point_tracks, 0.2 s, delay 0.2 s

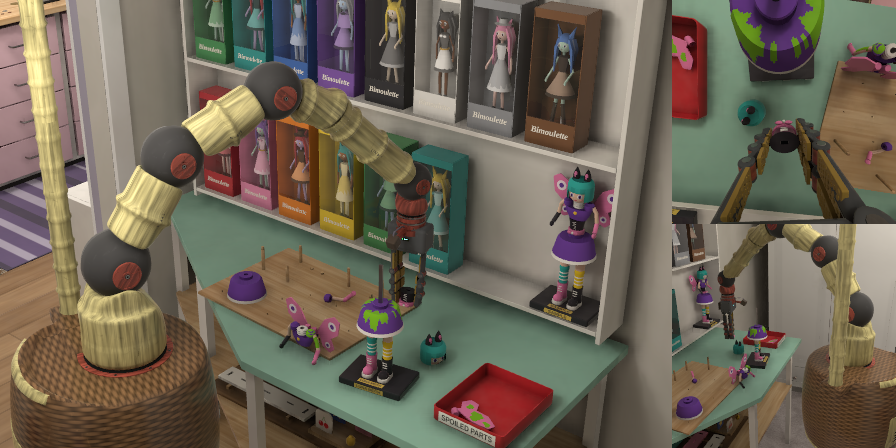R 162 159 2271, -1 91 42, -87 -22 44, 36. Base. Camera 2064, -1 -90 -44
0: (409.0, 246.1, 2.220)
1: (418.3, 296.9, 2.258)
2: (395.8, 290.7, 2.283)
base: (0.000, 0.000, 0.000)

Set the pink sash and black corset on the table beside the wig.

0: (414.2, 272.2, 2.281)
1: (422.9, 320.9, 2.321)
2: (402.1, 315.0, 2.345)
